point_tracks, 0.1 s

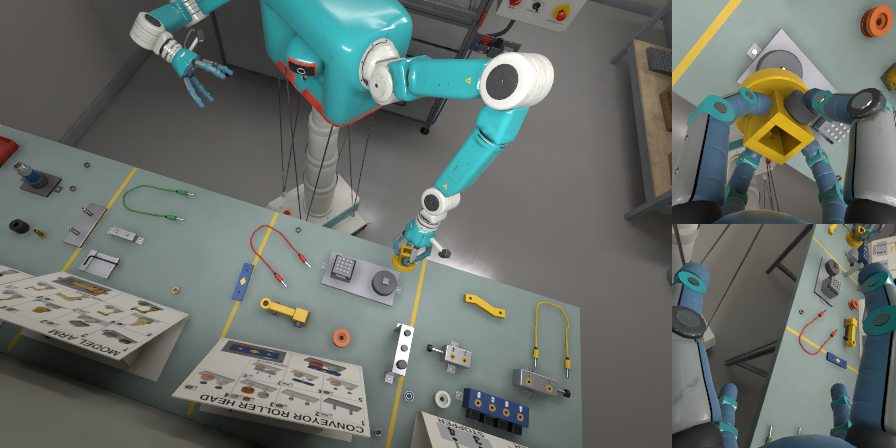R -353 -400 1001, 74 57 37, -43 81 -39, 126, tips 0 -73 123, 72 0 123, 0 72 123, -72 0 123. L 201 87 957, -23 69 69, -23 65 -72, 42, tips 0 28 122, 22 0 123, 0 -27 123, -23 0 123. Base. Camera 1080, 9 -43 -90
0: (177.8, 56.3, 0.957)
1: (228.6, 71.0, 1.029)
2: (200.2, 103.7, 0.972)
3: (0.000, -0.073, 0.123)
4: (0.072, 0.000, 0.123)
5: (0.000, 0.072, 0.123)
6: (-0.072, 0.000, 0.123)
10: (423.7, 224.8, 0.874)
11: (405.5, 262.1, 0.935)
12: (407.2, 246.3, 0.980)
13: (0.000, 0.028, 0.122)
14: (0.022, 0.000, 0.123)
15: (0.000, -0.027, 0.123)
16: (-0.023, 0.000, 0.123)
base: (0.000, 0.000, 0.000)

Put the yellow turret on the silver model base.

0: (178.8, 55.5, 0.957)
1: (229.4, 70.4, 1.030)
2: (201.0, 102.9, 0.972)
10: (424.0, 224.3, 0.874)
11: (405.9, 259.7, 0.940)
12: (407.2, 247.7, 0.974)
13: (0.000, 0.008, 0.114)
14: (-0.009, 0.002, 0.102)
15: (-0.002, 0.002, 0.108)
16: (0.008, 0.002, 0.103)
base: (0.010, 0.001, -0.008)
